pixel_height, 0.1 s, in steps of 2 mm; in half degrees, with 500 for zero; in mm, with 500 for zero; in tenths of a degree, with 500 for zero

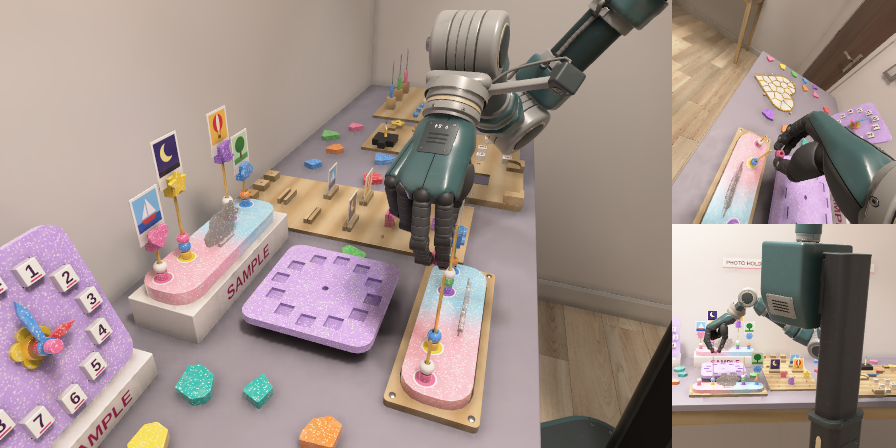R 114 278 405, 5 100 -5, -50 -2 -86, 7, tips 15 35 124, 24 58 126, 6 58 125, -10 42 56, -22 42 51. Base. Camera 1255, 0 52 86, 100 -1 0

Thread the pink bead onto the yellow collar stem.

R443254488500501500493t501509497i499495498m500495498r500499501l500500500 B500500500
